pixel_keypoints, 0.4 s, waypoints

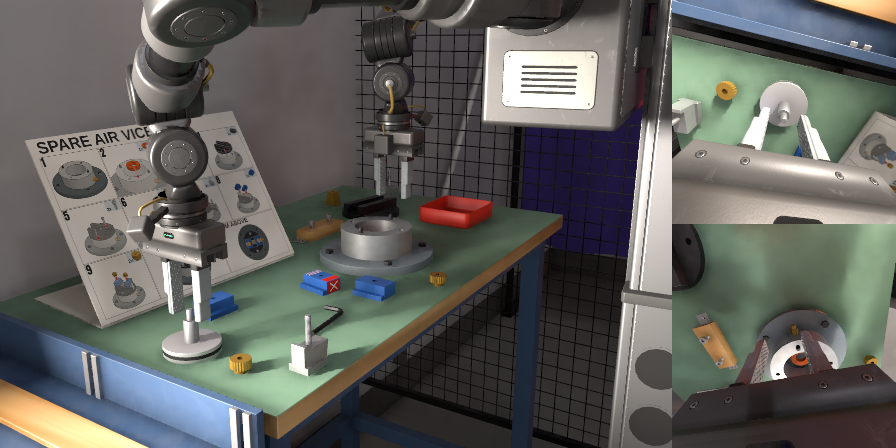R 112 -66 1387, 2 96 27, 80 15 -58, 47. L -196 111 949, 2 96 27, -81 -14 57, 40. Base. Camera 427, -2 -96 -27

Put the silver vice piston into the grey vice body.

R556357500 L349530510341649510371664510 B500500500
